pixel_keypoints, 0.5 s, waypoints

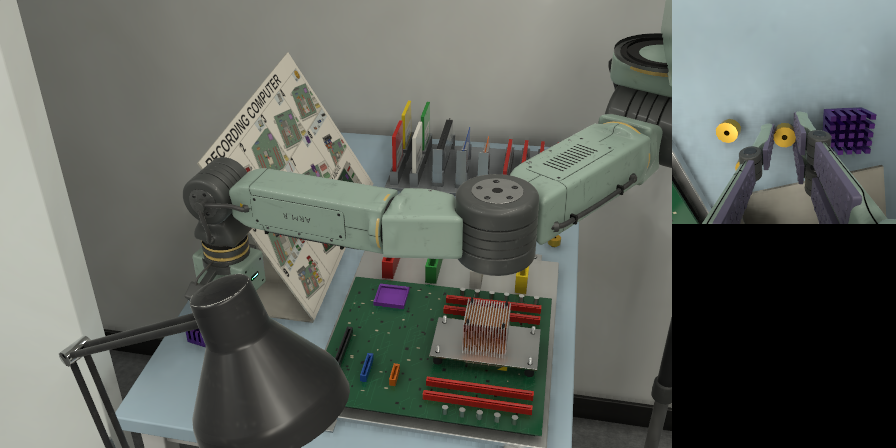R -141 162 1215, 5 84 54, -87 -23 44, 19. Base. Camera 809, -5 -84 -54

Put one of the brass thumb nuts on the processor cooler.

R408483456427595461407587457 B500500500
